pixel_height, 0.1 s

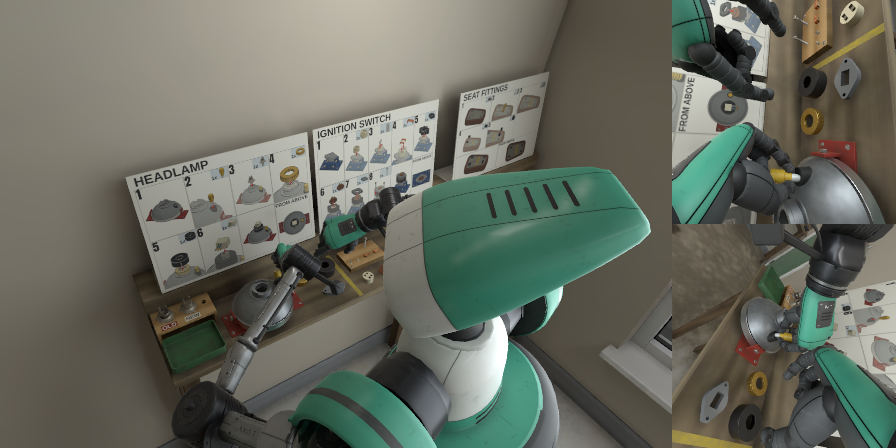R 31 772 821, -17 91 38, -93 -3 -35, 44, tips 15 7 124, 15 87 125, 6 44 74, -10 40 66, -22 39 60. L -97 812 763, -50 86 10, -22 -2 -98, 0, tips 12 -35 123, 21 -53 124, 6 -45 63, -10 -43 55, -22 -42 50. Base. Camera 901, 3 63 77, 100 -5 0

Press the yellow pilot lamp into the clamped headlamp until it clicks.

R331252129m500500500r500500499l500500500 L280285069496500499500t505482494i499515494m500501501r500500501l500500500 B500500500
